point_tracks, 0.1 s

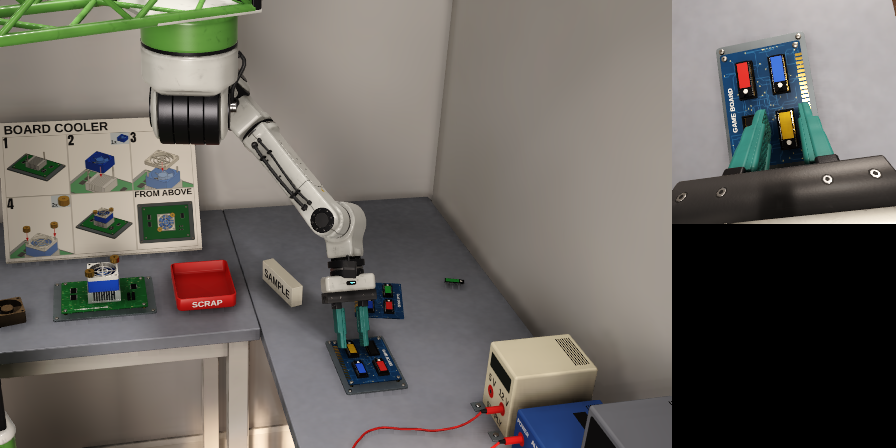R 32 218 1808, 9 99 -7, -97 7 -24, 32. Base. Camera 1047, 5 -89 -45
0: (346.4, 275.7, 1.816)
1: (365.2, 338.4, 1.814)
2: (338.6, 341.0, 1.801)
base: (0.000, 0.000, 0.000)

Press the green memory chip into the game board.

0: (346.2, 276.0, 1.817)
1: (364.9, 338.6, 1.814)
2: (338.3, 341.2, 1.802)
